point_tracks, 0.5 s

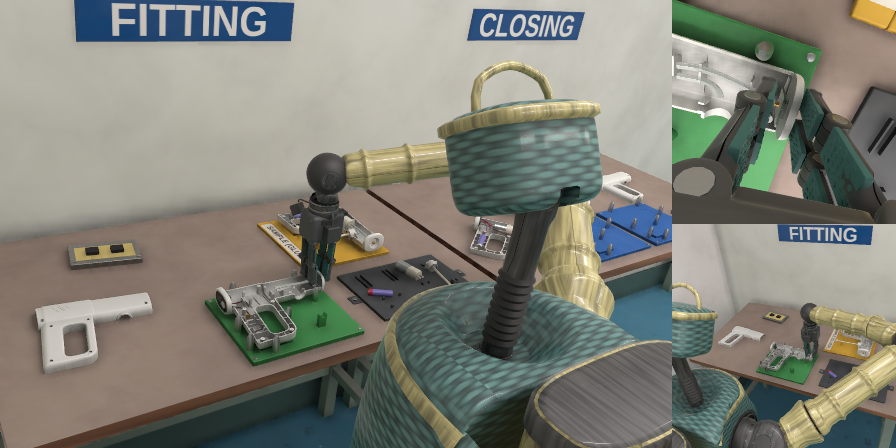R -45 103 1460, -12 89 44, 83 -16 54, 23. Camera 791, 12 -89 -44
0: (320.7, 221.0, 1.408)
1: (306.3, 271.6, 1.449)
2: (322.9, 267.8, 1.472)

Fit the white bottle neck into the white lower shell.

0: (323.9, 213.0, 1.401)
1: (307.1, 264.5, 1.439)
2: (328.1, 260.0, 1.468)
